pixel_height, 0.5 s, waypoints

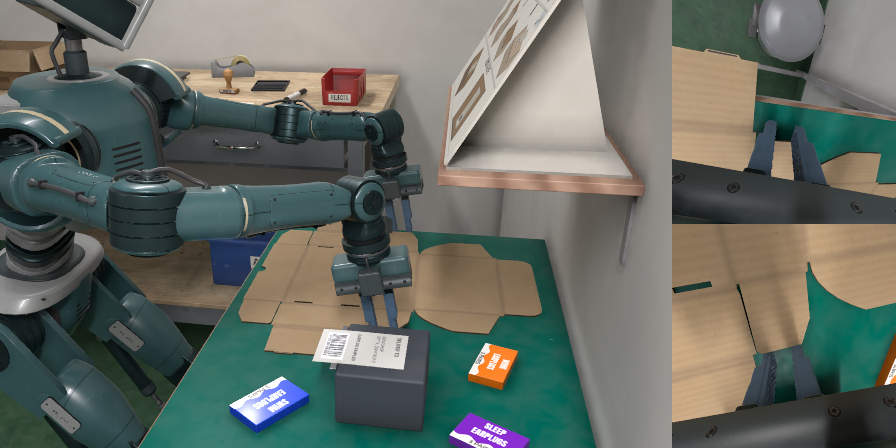R 69 549 890, 19 98 -3, 98 -20 -10, 19. L 129 548 1269, 19 98 -3, 96 -19 -19, 19. Base. Camera 568, 0 39 92, 100 1 0

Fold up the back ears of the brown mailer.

R381313034505516491501 L398221035494484493501 B500500500
